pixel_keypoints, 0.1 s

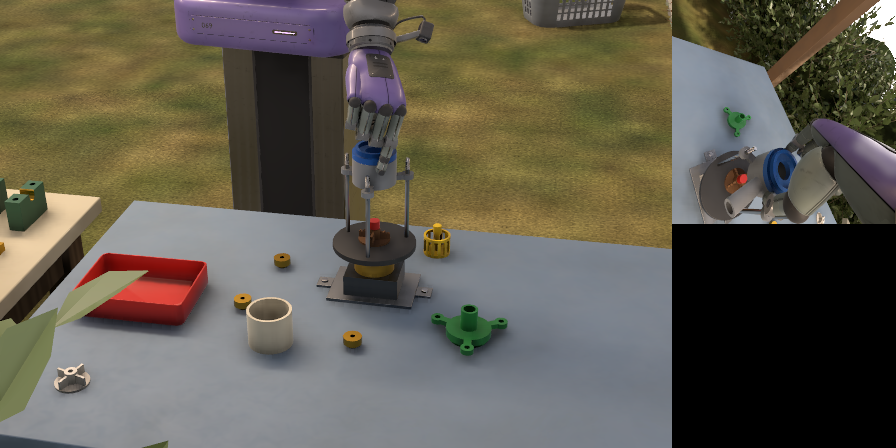R 51 -91 1347, -18 89 41, 25 45 -86, 28, tips 15 13 122, 16 80 123, 7 32 70, -8 28 65, -17 31 56. Base. Camera 1561, -2 -88 -47

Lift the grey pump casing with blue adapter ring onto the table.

R556238490533362486540377495t501521496i502477498m500500500r500500499l500500501 B500500500
